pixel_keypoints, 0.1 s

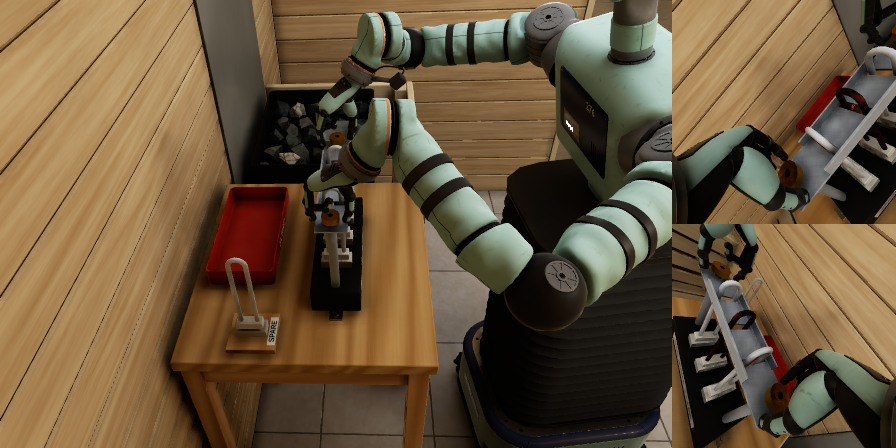R 1 -164 1062, 5 75 66, -93 29 -25, 28, tips 12 11 105, 12 67 105, 5 36 62. L -11 -12 891, 5 75 66, 99 6 -14, 27, tips 13 -12 105, 13 -66 106, 5 -37 62. Base. Camera 791, -5 -75 -66

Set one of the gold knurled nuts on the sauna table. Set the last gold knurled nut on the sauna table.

R496284499510366498490374500t500503500i500494500m500500500 L487393499504487499480486498t499495500i499504500m500500500 B500500500
